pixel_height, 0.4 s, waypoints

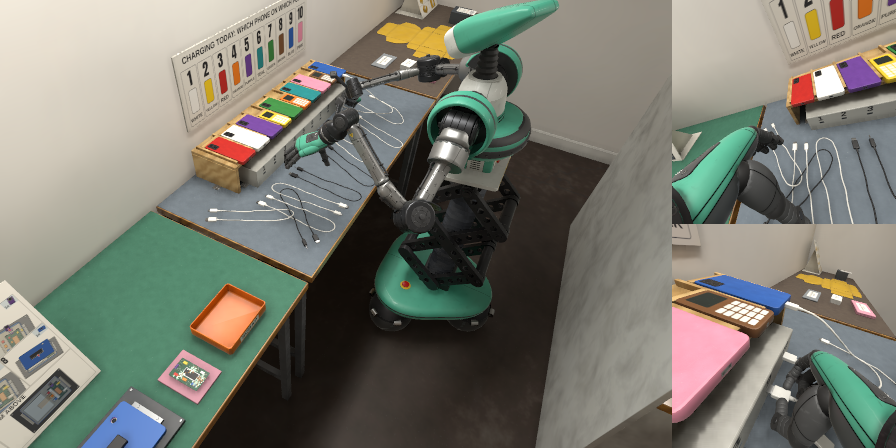R 82 982 1677, -39 90 20, 42 -2 91, 5, tips 18 33 106, 18 60 108, 7 46 62, -10 43 55, -22 42 50. L -34 812 1055, 1 98 18, 100 0 -5, 96, tips 15 12 123, 21 -106 124, 4 -106 125, -13 -107 122, -28 -104 102. Base. Camera 1014, 5 72 70, 100 -6 0

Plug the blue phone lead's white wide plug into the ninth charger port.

R338106032500507500495t501511494i503487492m500499501r500499501l500500500 L307160203 B500500500
